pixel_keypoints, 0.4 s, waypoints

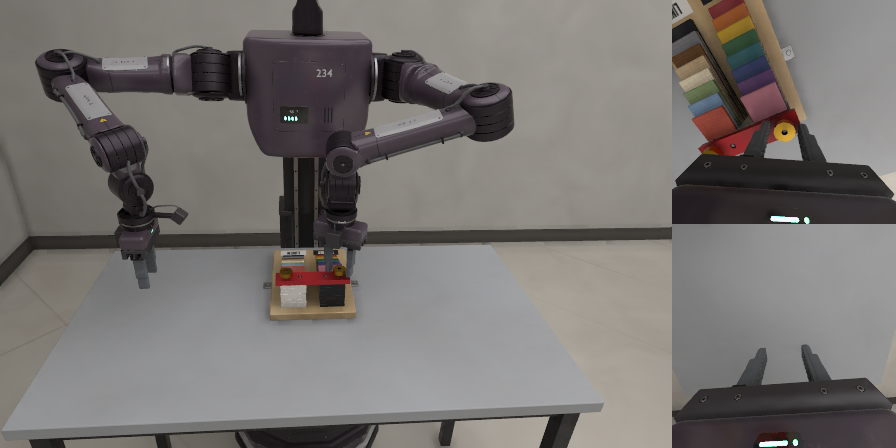R -401 109 1014, -3 88 47, 8 47 -88, 49. L 7 102 1090, -3 88 47, 92 21 -34, 40. Base. Camera 1553, 3 -88 -47

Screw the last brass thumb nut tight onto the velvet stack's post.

R303500500317561500308588499 L504496500507566506497563494 B500500500
